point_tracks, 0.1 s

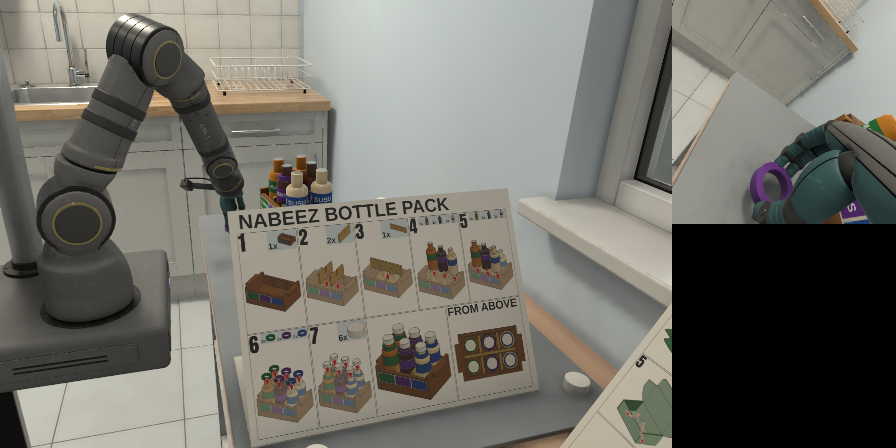R -238 0 1254, -2 92 39, 12 -39 91, 35, tips 13 15 104, 18 63 105, 3 63 105. Base. Camera 540, 2 -92 -39
0: (229.1, 173.3, 1.207)
1: (228.6, 227.6, 1.229)
2: (235.6, 218.2, 1.279)
3: (0.013, 0.015, 0.104)
4: (0.018, 0.063, 0.105)
5: (0.003, 0.063, 0.105)
base: (0.000, 0.000, 0.000)

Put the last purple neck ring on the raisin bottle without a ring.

0: (242.7, 141.2, 1.195)
1: (242.2, 195.3, 1.224)
2: (247.5, 189.4, 1.261)
3: (0.013, 0.029, 0.102)
4: (0.018, 0.053, 0.103)
5: (0.003, 0.059, 0.104)
